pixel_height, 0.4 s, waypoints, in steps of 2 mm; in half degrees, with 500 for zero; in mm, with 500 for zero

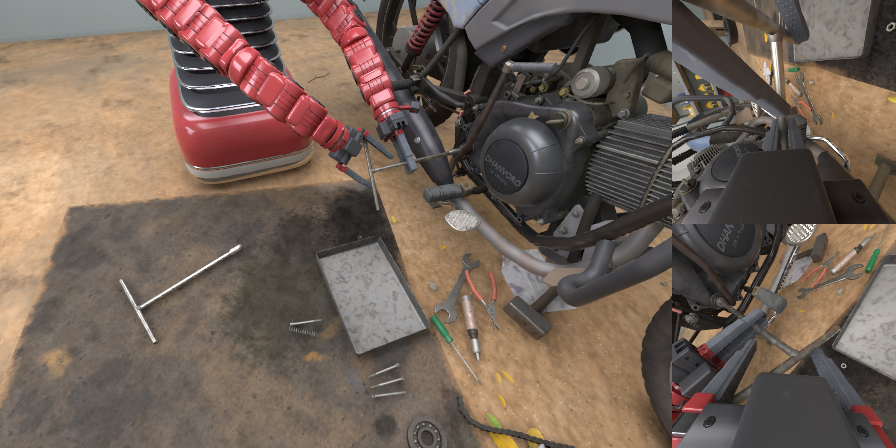R 134 543 638, 77 63 2, -49 61 -62, 80. L 217 539 649, 39 48 -78, -16 87 46, 10. Camera 794, 3 77 64, 100 -4 0

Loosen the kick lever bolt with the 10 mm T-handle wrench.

R382168131485509486500 L412165130496499500490
